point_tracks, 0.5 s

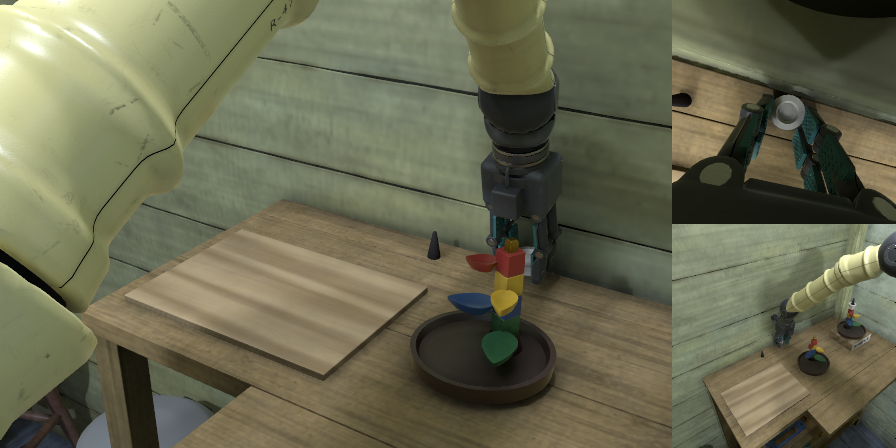R 235 40 1063, 16 78 60, 82 23 -52, 35. Camera 1331, -2 -90 -43
0: (520.7, 175.9, 0.991)
1: (503.0, 249.3, 1.077)
2: (544.6, 260.5, 1.048)

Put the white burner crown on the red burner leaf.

0: (527.6, 115.0, 0.909)
1: (504.1, 202.1, 0.991)
2: (544.6, 207.6, 0.975)
